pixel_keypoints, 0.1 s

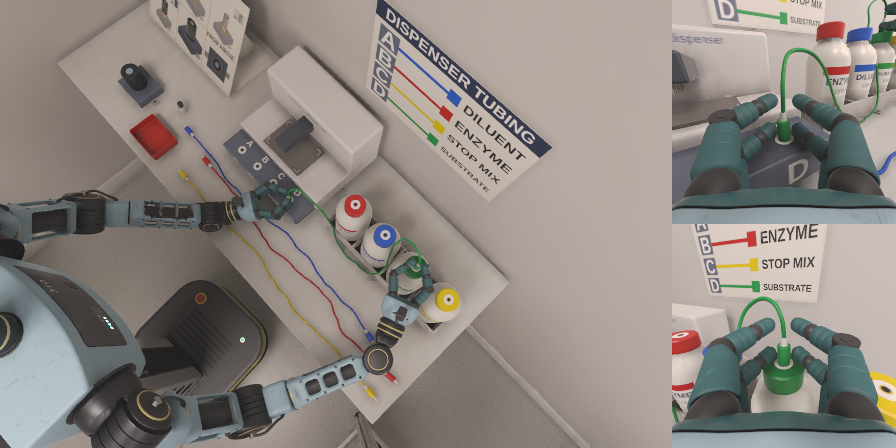R 187 100 963, 43 -89 14, 90 41 -12, 15, tips 19 -16 131, 19 15 130, -19 17 131, -19 -17 131. L -141 -74 1167, 97 -25 -7, 23 95 -20, 14, tips 18 16 131, 19 -14 130, -19 -16 131, -19 17 131. Base. Camera 1197, 1 -26 -97

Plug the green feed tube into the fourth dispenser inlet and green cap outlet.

R559636498571558499589571498t500495500i500506501m500505500r500495501 L408475500450470498446447500t500504500i500495501m500493500r500504500 B500500500
